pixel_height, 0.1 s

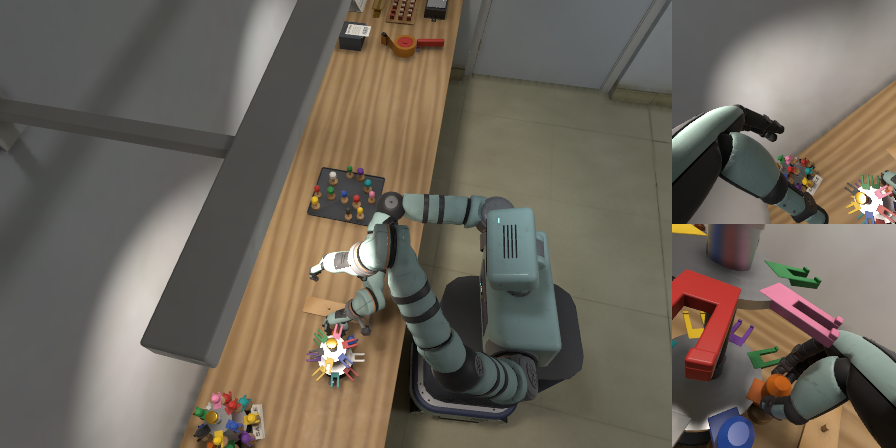R -80 1386 391, -8 94 -33, -99 -2 17, 20, tips 12 22 104, 18 54 105, 3 56 105. L -41 858 364, 0 100 0, 99 0 -11, 81, tips 13 10 103, 18 -89 104, 3 -90 105. Base. Camera 1498, -5 87 49, 100 6 0

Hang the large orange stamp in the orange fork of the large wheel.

R338333108500517501486t501510498i500493498m500497499 L339275641500500500500
